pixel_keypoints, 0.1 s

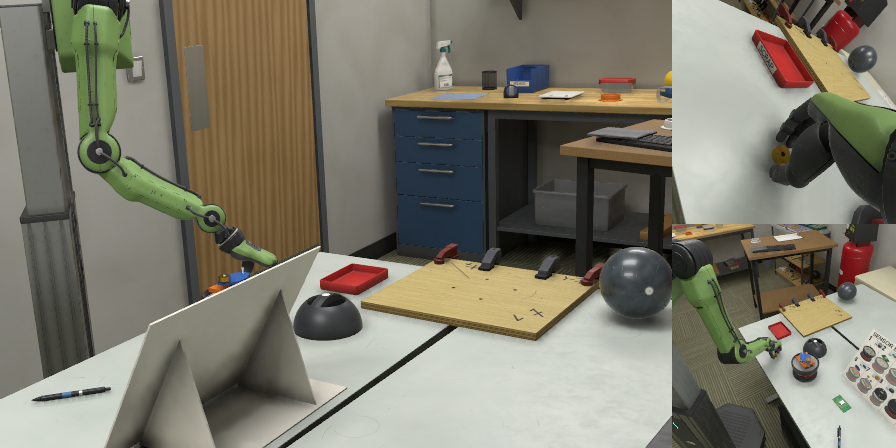R -169 165 2131, 8 98 20, 99 -9 4, 33, tips 15 24 124, 24 71 126, 6 72 125, -10 41 62. Base. Camera 1446, -5 -97 -25

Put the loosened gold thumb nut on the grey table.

R422531500414606500440603500t501493501i500500500m501500500r500499504 B500500500
